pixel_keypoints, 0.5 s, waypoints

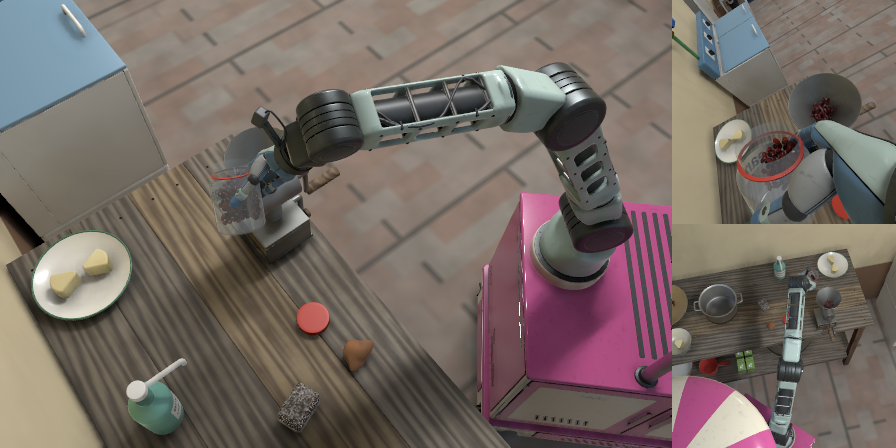R -156 -50 954, -70 69 21, -7 -35 93, 74, tips 13 -2 105, 18 86 105, 2 82 106, -11 80 102, -23 81 90. Camera 1168, -1 -50 -86

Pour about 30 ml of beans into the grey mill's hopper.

R439459529388542569392497538t503553489i499472503m501484499r501492500l500500500
